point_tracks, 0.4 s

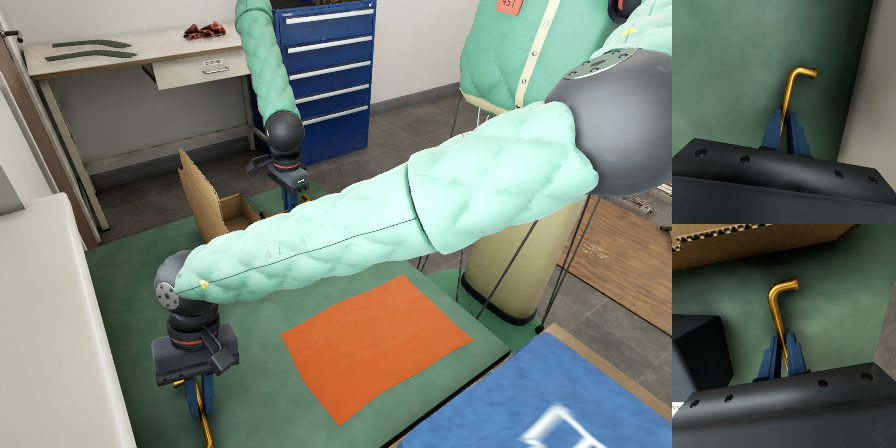R -117 -42 1030, -1 79 61, -62 -48 62, 10. L -205 275 611, -5 94 33, -88 12 -46, 10. Base. Camera 1374, 1 -79 -61
0: (286.2, 165.2, 0.957)
1: (292.4, 209.3, 1.021)
2: (285.9, 204.0, 1.039)
10: (194.1, 337.2, 0.571)
11: (189.5, 407.6, 0.604)
12: (209.9, 401.2, 0.618)
base: (0.000, 0.000, 0.000)

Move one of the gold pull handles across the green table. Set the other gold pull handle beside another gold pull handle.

0: (286.4, 157.0, 0.944)
1: (291.6, 201.3, 1.011)
2: (287.2, 197.8, 1.023)
10: (191.3, 327.0, 0.557)
11: (190.2, 398.6, 0.593)
12: (204.2, 394.3, 0.602)
